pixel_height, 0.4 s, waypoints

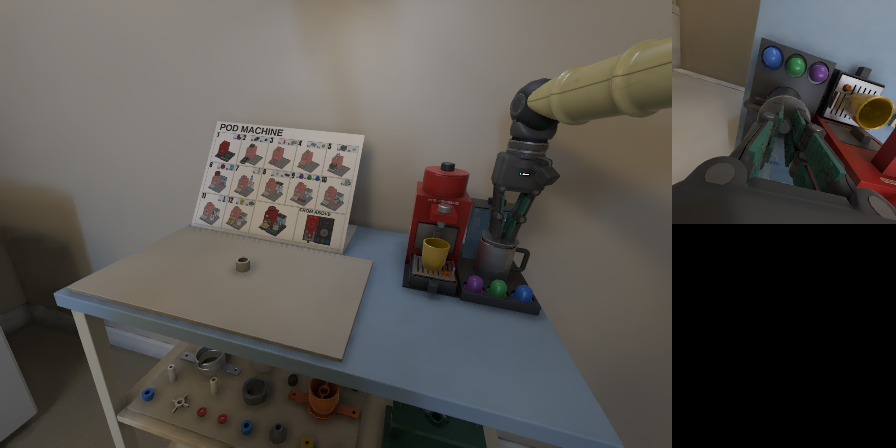R 351 216 559, 0 100 0, -97 0 26, 13. Camera 341, 2 38 93, 100 -7 0

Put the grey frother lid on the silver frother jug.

R501232116500500500493
